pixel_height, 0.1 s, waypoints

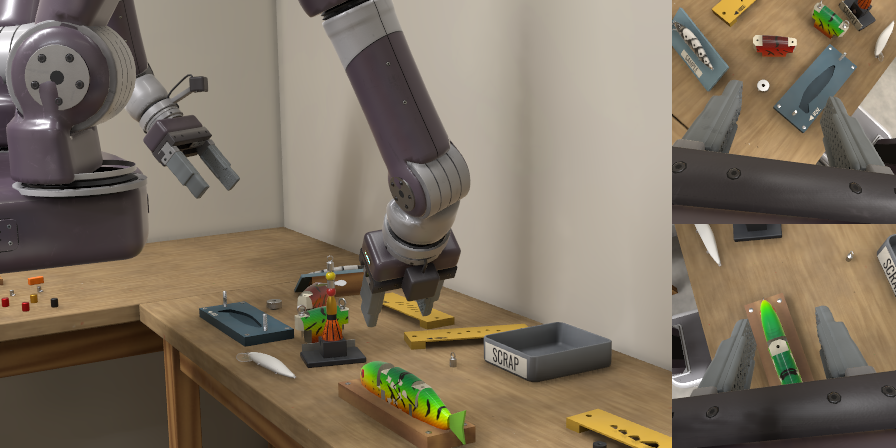R 61 321 1196, -12 75 66, 96 -10 28, 55. L -197 246 1680, 61 71 -35, -51 1 -86, 71. Base. Camera 446, -1 18 98, 100 3 0

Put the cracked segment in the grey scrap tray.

R404316119501486507502 L214182200500502499500 B500500500
